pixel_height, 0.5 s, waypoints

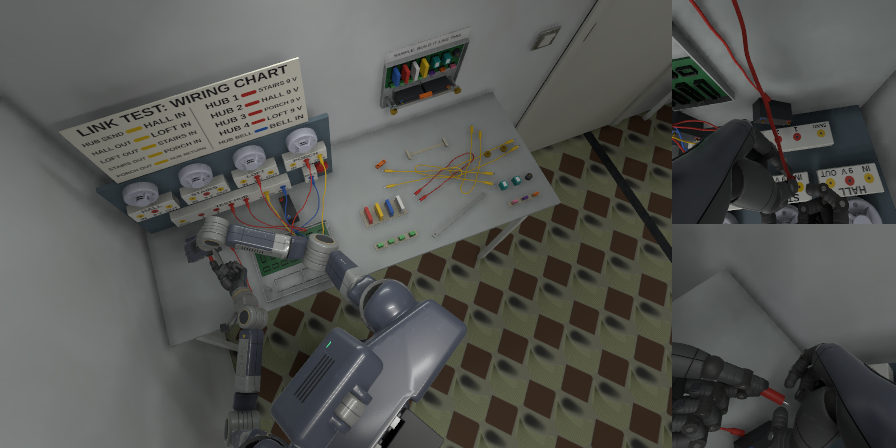R -444 1279 391, 7 96 27, -93 16 -33, 13, tips 17 27 106, 18 67 108, 6 43 74, -10 41 65, -21 39 59. L -425 1293 360, -70 -27 66, -9 -89 -45, 0, tips 15 -37 125, 16 -54 126, 7 -45 64, -10 -43 56, -22 -42 51. Base. Camera 1474, -3 93 36, 100 3 0

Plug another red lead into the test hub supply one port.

R202243238500500500501t500500500m500500500r500499501l500500500 L203276205492497497501t501492498i502509497m500500500r500499500l501501501 B500500500
